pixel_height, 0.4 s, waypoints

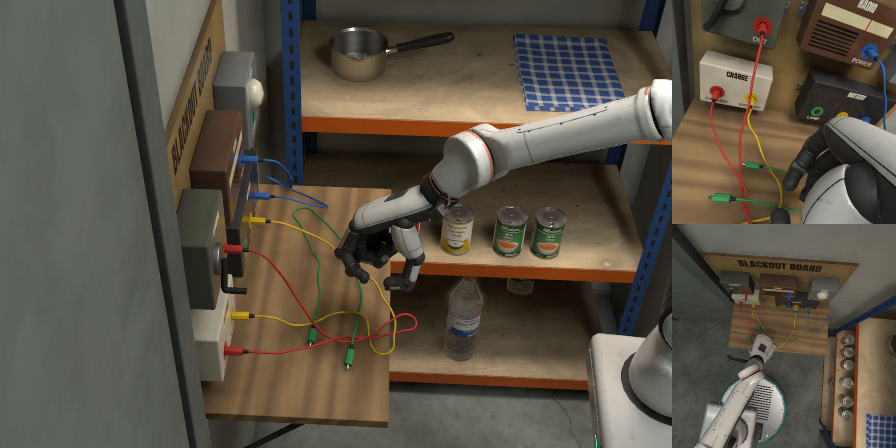R 75 1049 1064, -5 97 -25, -90 6 43, 11, tips 24 44 155, 25 91 157, 9 61 105, -14 57 94, -31 56 84. Base. Camera 1160, 0 65 76, 100 -1 0

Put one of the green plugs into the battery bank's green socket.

R372320077490481504499t500500501i500500500m499501499r500500500l501499501
